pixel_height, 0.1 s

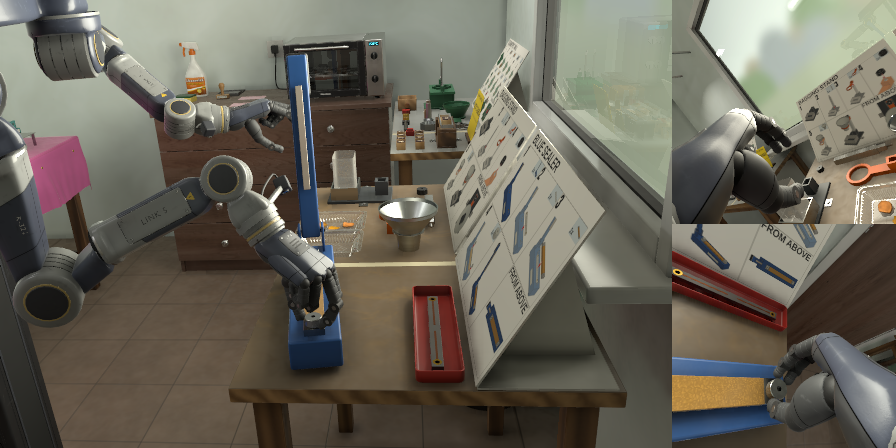R -66 470 814, -1 100 0, 90 1 -44, 25, tips 15 26 124, 24 66 125, 6 66 125, -10 42 57, -22 41 51. L -134 334 1379, 67 71 21, -68 70 -21, 47, tips 15 -16 124, 23 -77 126, 6 -78 126, -10 -40 66, -22 -39 59. Base. Camera 554, -3 37 93, 100 7 0

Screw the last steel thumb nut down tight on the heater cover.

R312314084500448500502t500500500i500500500m500501500r500500501l501499501 L286136220500500500499i500500500m500501499r500500500l501500500 B500500500
